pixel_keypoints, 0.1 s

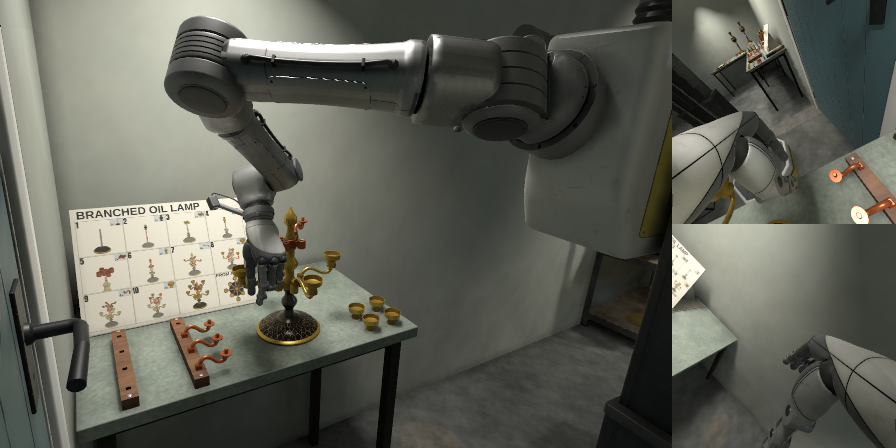R 395 -267 1164, 1 95 31, -66 -23 71, 104, tips 9 -10 133, 25 112 135, 7 113 135, -11 113 131. L -162 141 839, -17 95 25, -56 -30 77, 13, tips 15 -30 134, 16 -71 136, 6 -47 81, -11 -43 71. Base. Camera 543, 5 -96 -28

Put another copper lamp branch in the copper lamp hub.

R643289500659359500620355500t500500500i500500500r500500500 L404554486393631489400645482t500500500i500499500m500500500r500500499 B500500500
